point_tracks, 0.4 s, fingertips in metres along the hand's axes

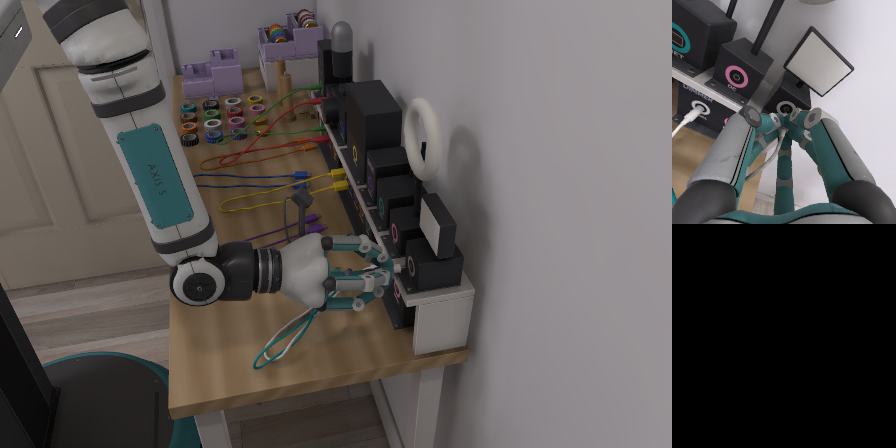R 66 64 804, 96 2 28, 15 80 -58, 5, tips 0 -11 144, 10 -3 143, 6 7 143, -5 9 144, -11 -4 144. Base. Camera 682, -2 -80 -60
0: (298.3, 269.7, 0.770)
1: (380.7, 261.6, 0.811)
2: (384.3, 276.9, 0.797)
3 thumb: (0.000, -0.011, 0.144)
4 index: (0.010, -0.003, 0.143)
5 middle: (0.006, 0.007, 0.143)
6 ring: (-0.005, 0.009, 0.144)
7 little: (-0.011, -0.004, 0.144)
base: (0.000, 0.000, 0.000)

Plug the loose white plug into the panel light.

0: (300.2, 269.3, 0.771)
1: (381.9, 259.1, 0.814)
2: (386.6, 278.8, 0.795)
3 thumb: (0.000, 0.008, 0.131)
4 index: (-0.016, 0.006, 0.122)
5 middle: (-0.010, -0.014, 0.122)
6 ring: (0.011, -0.015, 0.122)
7 little: (0.017, 0.005, 0.122)
